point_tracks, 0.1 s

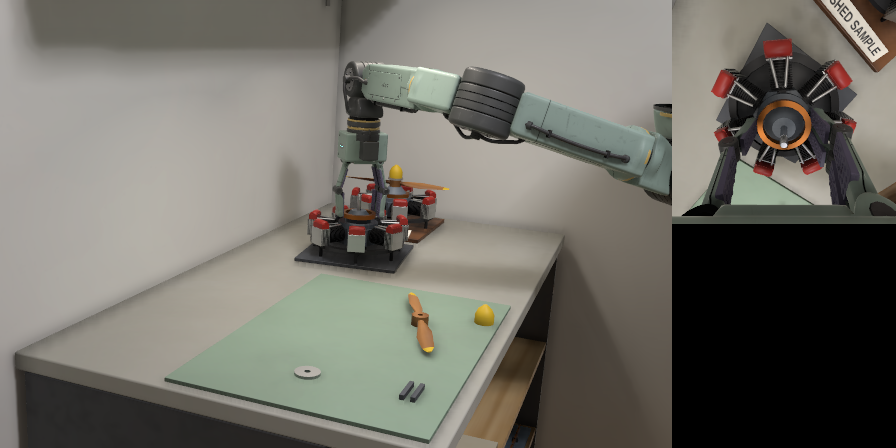R 45 -32 1588, -5 97 24, 95 -3 32, 65. Base. Camera 442, 5 -97 -24
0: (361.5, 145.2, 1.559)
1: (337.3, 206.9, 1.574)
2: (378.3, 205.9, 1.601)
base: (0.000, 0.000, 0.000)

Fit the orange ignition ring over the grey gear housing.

0: (361.5, 147.2, 1.560)
1: (339.9, 208.8, 1.577)
2: (375.6, 208.0, 1.600)
